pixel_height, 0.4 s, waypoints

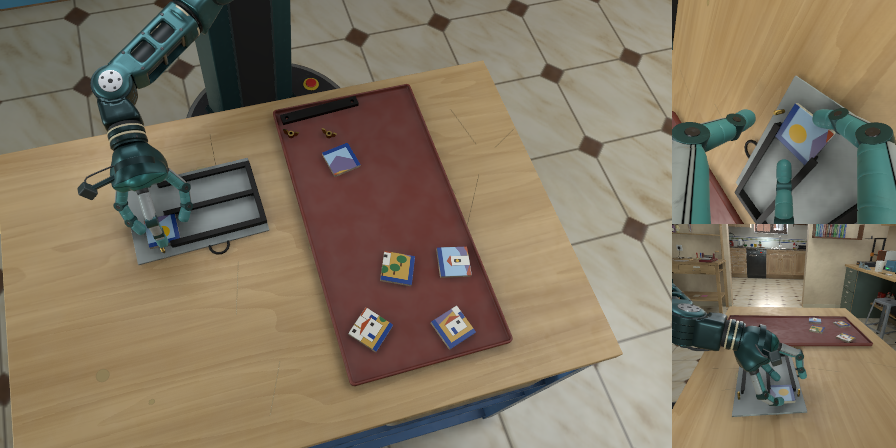R -253 988 457, 23 82 -53, -22 57 79, 70, tips 0 -43 153, 38 22 152, -38 22 152. Base. Camera 1028, 5 90 43, 100 -5 0

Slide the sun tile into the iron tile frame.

R177222042503500490501t500500500i500500500m500500500 B500500500
